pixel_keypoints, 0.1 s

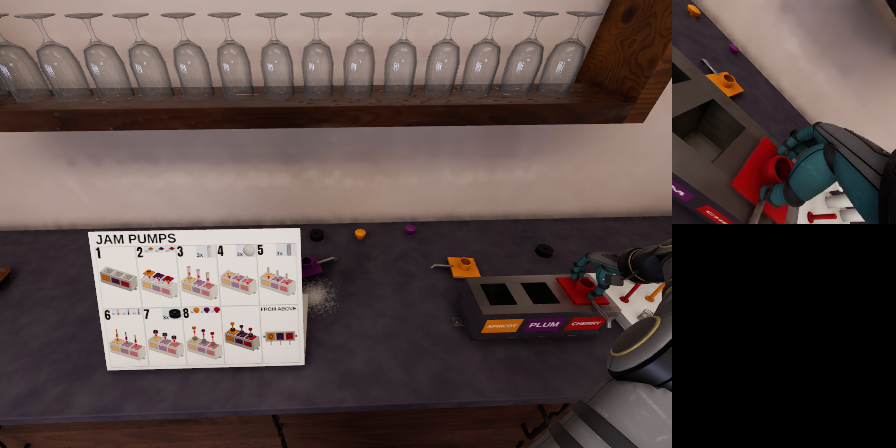R 550 135 684, 1 78 63, 6 -63 78, 42, tips 12 12 105, 18 66 106, 4 67 105. Base. Camera 662, 0 -78 -63

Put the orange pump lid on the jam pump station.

R779524491757603488739567496t500497500i500503500m500503500 B500500500
